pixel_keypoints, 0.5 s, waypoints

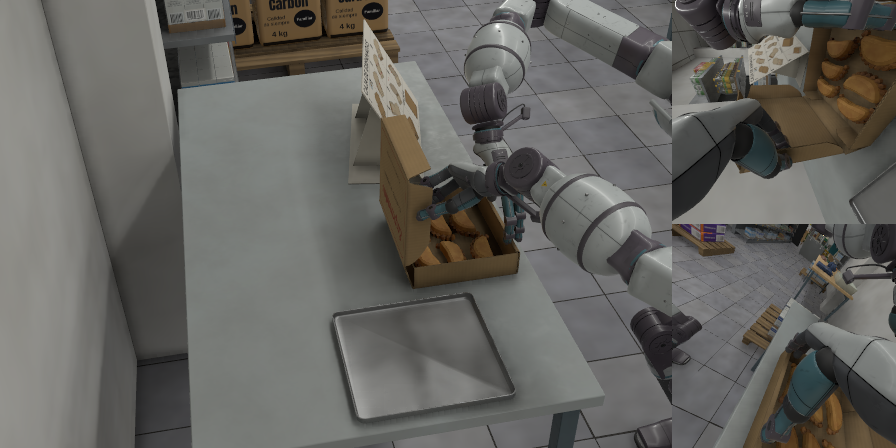R 371 -20 1859, 5 79 61, 17 60 -78, 119, tips 21 -17 150, 30 133 151, 6 133 153. L 176 -28 1686, -80 54 26, 16 61 -78, 0, tips 22 -49 153, 30 -67 154, 6 -68 155. Base. Camera 1195, -5 -80 -60

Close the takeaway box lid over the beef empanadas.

R646319485640367486653417483t500491495i500509495m500509494 L636430501587484499584473502t505470487i499519492m501512495 B500500500
